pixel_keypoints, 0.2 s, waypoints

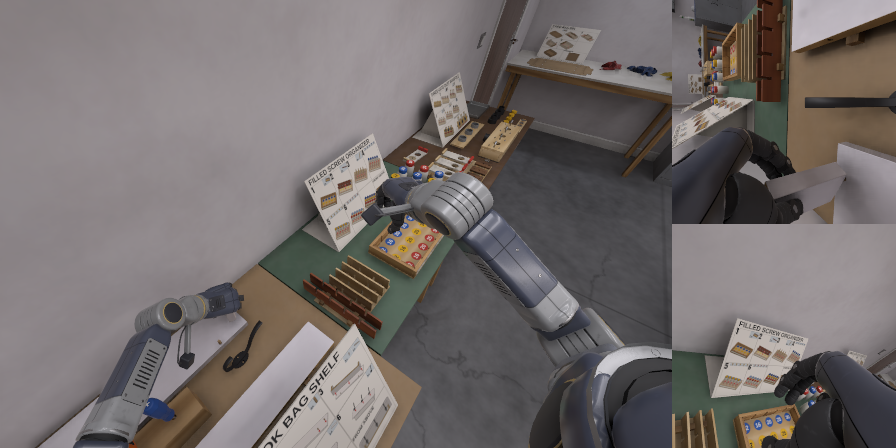R 110 -15 608, -5 50 86, -19 -85 48, 40, tips 15 20 125, 24 74 125, 7 74 125, -10 40 66, -22 39 60. L -310 223 801, -33 18 93, -92 16 -36, 15, tips 17 -32 125, 24 -63 125, 8 -60 124, -10 -43 55, -22 -42 51. Base. Camera 1706, 0 -70 -71

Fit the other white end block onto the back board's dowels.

R564436501t500501500i500500500m500501500r500500500l500500500 L388624503386619506394617499t504462481i497517494m497520489r500500500l501501501 B500500500
